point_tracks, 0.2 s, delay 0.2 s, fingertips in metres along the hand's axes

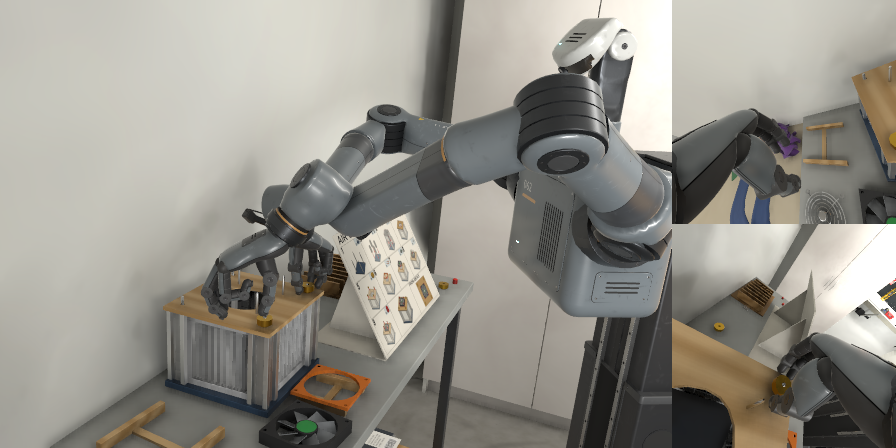R -60 123 1315, -5 95 29, 56 -22 80, 34, tips 17 21 124, 26 72 125, 6 72 125, -13 40 66. L -143 127 976, -6 95 29, 99 3 10, 44, tips 17 -16 124, 26 -77 125, 6 -77 124, -13 -40 67. Base. Camera 697, 6 -95 -29
0: (308.2, 227.2, 1.280)
1: (297.9, 286.3, 1.293)
2: (313.5, 278.6, 1.337)
3 thumb: (0.017, 0.021, 0.124)
4 index: (0.026, 0.072, 0.125)
5 middle: (0.006, 0.072, 0.125)
6 ring: (-0.013, 0.040, 0.066)
10: (243.7, 231.5, 0.941)
11: (263.1, 306.3, 0.979)
12: (220.8, 305.4, 0.973)
13 thumb: (0.017, -0.016, 0.124)
14 index: (0.026, -0.077, 0.125)
15 middle: (0.006, -0.077, 0.124)
16 ring: (-0.013, -0.040, 0.067)
base: (0.000, 0.000, 0.000)

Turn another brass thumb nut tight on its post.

0: (308.7, 227.3, 1.280)
1: (300.4, 285.3, 1.300)
2: (311.7, 279.9, 1.330)
3 thumb: (0.017, 0.029, 0.124)
4 index: (0.024, 0.061, 0.125)
5 middle: (0.006, 0.063, 0.125)
10: (243.8, 231.4, 0.941)
11: (263.2, 306.2, 0.979)
12: (220.9, 305.3, 0.973)
